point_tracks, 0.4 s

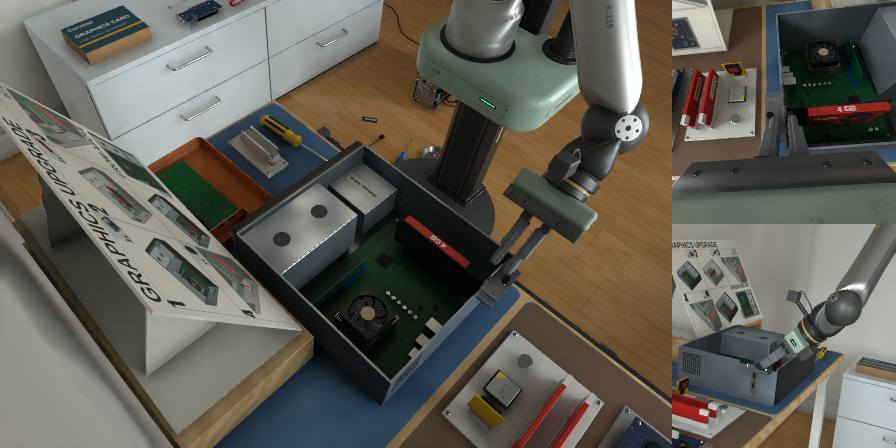R 237 52 701, -54 80 26, -70 -60 39, 11. Camera 693, 5 -58 -81
0: (560.3, 189.9, 0.670)
1: (513.4, 266.8, 0.695)
2: (495.2, 253.1, 0.707)

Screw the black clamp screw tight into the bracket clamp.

0: (561.9, 187.7, 0.667)
1: (514.4, 264.7, 0.693)
2: (496.7, 251.4, 0.704)
